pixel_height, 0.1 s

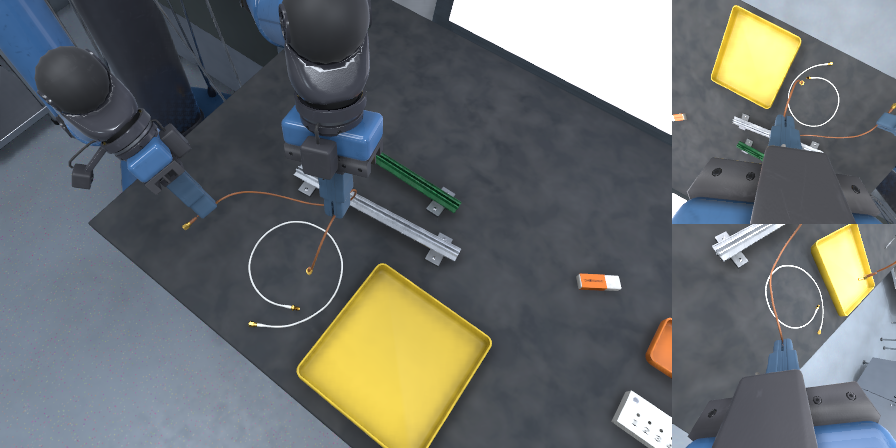R -186 602 324, 51 81 -29, 39 -52 -76, 1. L 5 500 272, 6 96 -29, -92 16 36, 1. Camera 705, 1 90 44, 100 -1 0

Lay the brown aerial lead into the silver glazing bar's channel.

R218186104522522488499 L371202205494465511499
